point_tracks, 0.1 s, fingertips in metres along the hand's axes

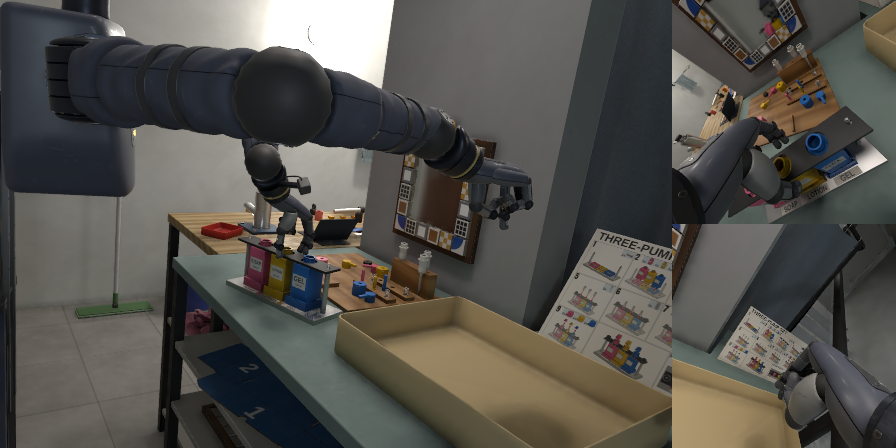R 274 -1 886, 28 88 37, 89 -39 25, 0, tips 21 44 80, 18 47 124, 6 44 75, -10 40 66, -22 39 60. L -97 58 1202, -15 96 24, -64 9 -77, 58, tips 15 -10 124, 24 -83 125, 7 -83 125, -10 -41 64, -22 -39 57. Base. Camera 456, 12 -97 -22
0: (490.4, 153.9, 0.841)
1: (498.2, 224.9, 0.884)
2: (508.1, 220.1, 0.889)
3 thumb: (0.021, 0.044, 0.080)
4 index: (0.018, 0.047, 0.124)
5 middle: (0.006, 0.044, 0.075)
6 ring: (-0.010, 0.040, 0.066)
7 little: (-0.022, 0.039, 0.060)
10: (298.5, 196.6, 1.173)
11: (278.4, 251.6, 1.172)
12: (303.0, 247.2, 1.232)
13 thumb: (0.015, -0.010, 0.124)
14 index: (0.024, -0.083, 0.125)
15 middle: (0.007, -0.083, 0.125)
16 ring: (-0.010, -0.041, 0.064)
17 little: (-0.022, -0.039, 0.057)
base: (0.000, 0.000, 0.000)

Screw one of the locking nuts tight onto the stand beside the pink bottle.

0: (490.3, 153.9, 0.841)
1: (498.1, 224.8, 0.884)
2: (508.0, 220.1, 0.889)
4 index: (0.018, 0.048, 0.125)
7 little: (-0.023, 0.038, 0.060)
10: (298.5, 187.2, 1.170)
11: (279.3, 242.7, 1.168)
12: (303.9, 238.6, 1.227)
16 ring: (-0.010, -0.041, 0.066)
17 little: (-0.021, -0.039, 0.059)
